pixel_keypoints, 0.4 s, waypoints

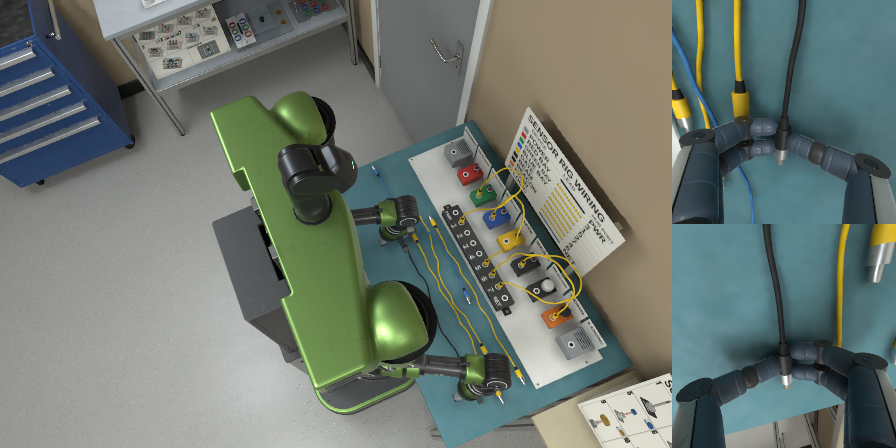R 415 497 1471, 31 39 87, 89 -44 -12, 7, tips 0 -11 125, 12 13 130, -12 13 129. L 218 44 1687, 32 21 93, -85 50 18, 7, tips 0 10 124, 12 -14 130, -12 -14 130. Base. Camera 2434, -11 -39 -92

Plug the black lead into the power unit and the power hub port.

R647699452662704446667700443t500512493i500487494m500489494 L552492450563510448566503450t500489494i500513492m500513493 B500500500
